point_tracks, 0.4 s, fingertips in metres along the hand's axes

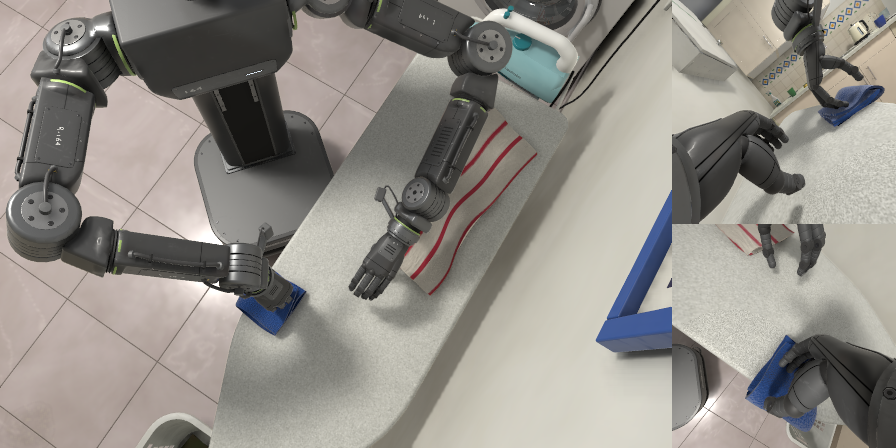R -132 111 1094, -33 -4 94, 75 59 29, 44, tips 13 12 104, 18 68 106, 3 69 106, -11 67 102, -23 69 92. L 50 107 1083, -36 60 71, 45 -56 70, 46, tips 13 -10 104, 18 -68 105, 3 -68 105, -10 -69 102, -23 -71 92. Camera 2003, -1 -26 -96
0: (282.6, 288.4, 0.981)
1: (255.5, 270.0, 1.085)
2: (281.0, 288.2, 1.103)
3 thumb: (0.013, 0.012, 0.104)
4 index: (0.018, 0.068, 0.106)
5 middle: (0.003, 0.069, 0.106)
6 ring: (-0.011, 0.067, 0.102)
7 little: (-0.023, 0.069, 0.092)
10: (386.2, 242.4, 0.998)
11: (367.2, 267.6, 1.106)
12: (353.1, 288.4, 1.061)
13 thumb: (0.013, -0.010, 0.104)
14 index: (0.018, -0.068, 0.105)
15 middle: (0.003, -0.068, 0.105)
16 ring: (-0.010, -0.069, 0.102)
17 little: (-0.023, -0.071, 0.092)

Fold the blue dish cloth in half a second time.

0: (280.3, 286.9, 0.983)
1: (253.5, 268.8, 1.087)
2: (278.1, 286.3, 1.105)
4 index: (0.017, 0.066, 0.105)
5 middle: (0.003, 0.067, 0.106)
7 little: (-0.023, 0.068, 0.092)
10: (386.1, 242.5, 0.998)
11: (367.3, 267.7, 1.106)
12: (353.2, 288.5, 1.061)
15 middle: (0.003, -0.069, 0.105)
